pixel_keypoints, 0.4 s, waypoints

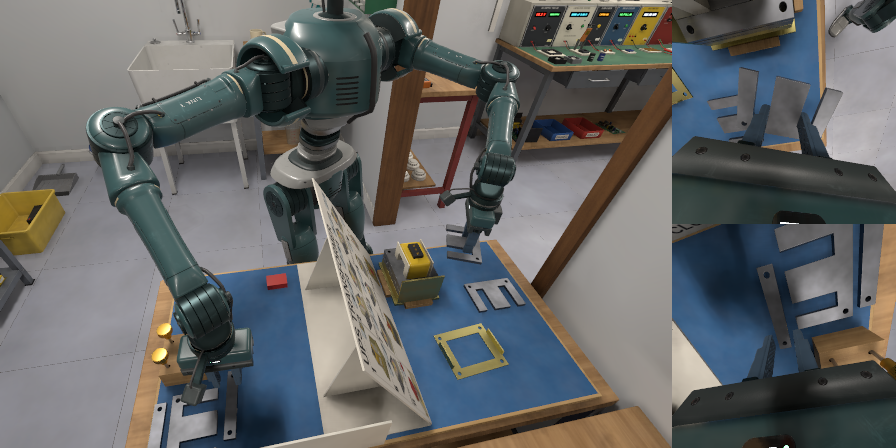R -197 280 637, -4 75 66, -99 8 -15, 27. L 325 43 868, -3 75 66, 21 -64 74, 40. Base. Camera 693, 4 -75 -66

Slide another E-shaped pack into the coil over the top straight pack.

R379676501 L633481462614528461623549471 B500500500
